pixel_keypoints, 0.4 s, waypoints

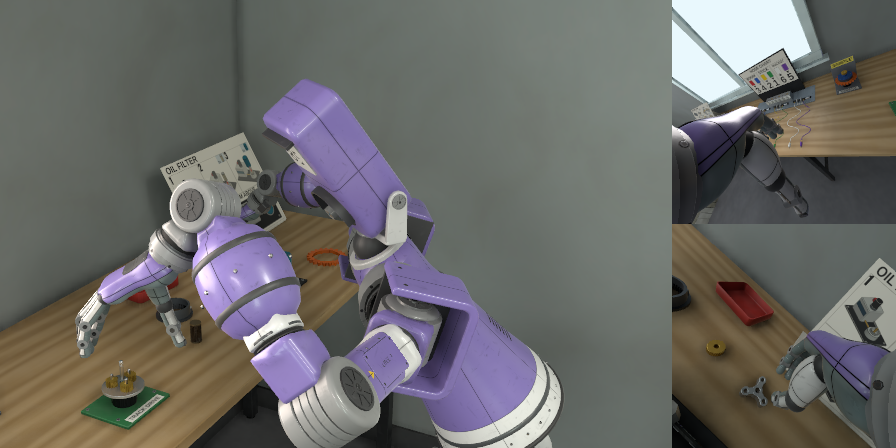R -265 72 2215, -1 93 36, -97 -11 23, 26, tips 15 26 124, 24 68 126, 6 67 125, -10 40 66. L -271 156 1122, -1 93 36, 100 -1 7, 96, tips 15 12 123, 21 -106 124, 4 -106 125, -13 -107 122. Base. Camera 933, 1 -93 -36

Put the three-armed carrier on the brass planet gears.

R397489497410554496387550498t500490500i500510500m500510500r500500500 L293549500 B500500500
